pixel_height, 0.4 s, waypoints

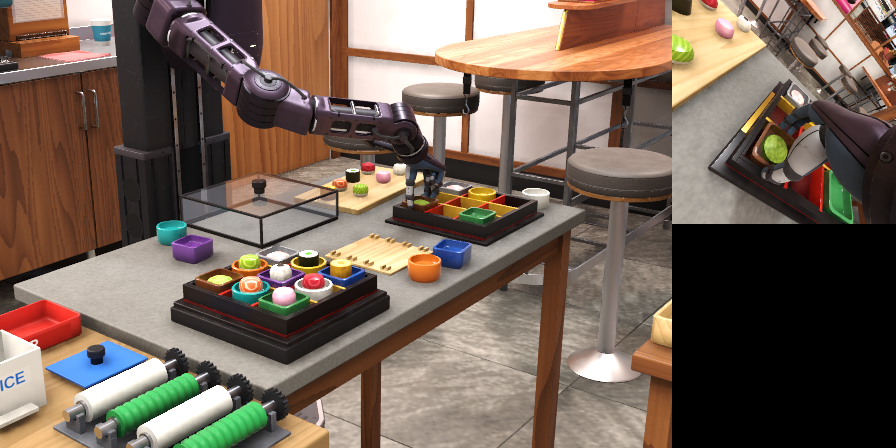R 170 558 1810, 0 100 1, 63 -1 78, 55, tips 13 4 104, 20 72 105, 5 72 105, -9 36 47, -18 35 43. Base. Camera 607, 0 32 95, 100 1 0

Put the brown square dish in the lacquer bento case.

R420198048500500500512t500495500i500506500m500506500r500498502l500499503 B500500500
